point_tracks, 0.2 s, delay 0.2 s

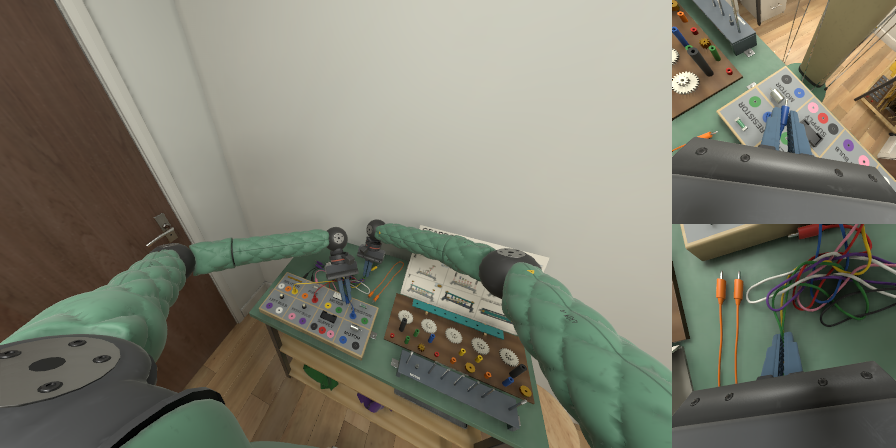R 136 221 1006, -18 95 26, -91 -26 33, 3. L 36 258 792, 18 98 -9, -97 16 -19, 11. Camera 827, 0 -78 -63
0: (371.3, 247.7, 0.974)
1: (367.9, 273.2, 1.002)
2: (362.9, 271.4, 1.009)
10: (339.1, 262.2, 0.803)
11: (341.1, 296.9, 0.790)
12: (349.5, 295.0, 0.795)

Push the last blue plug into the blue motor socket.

0: (370.5, 249.5, 0.966)
1: (366.7, 275.0, 0.994)
2: (362.5, 273.5, 1.000)
10: (342.0, 276.4, 0.760)
11: (340.5, 313.2, 0.747)
12: (346.4, 312.9, 0.748)
